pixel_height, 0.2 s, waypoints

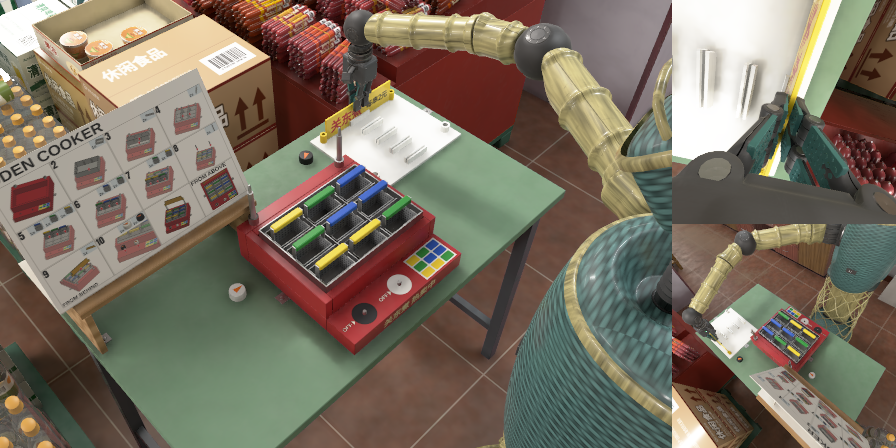R 61 1169 1487, 0 100 1, -70 0 72, 5. Base. Camera 1233, 0 75 66, 100 0 0

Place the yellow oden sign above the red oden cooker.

R358096077500500500496 B500500500
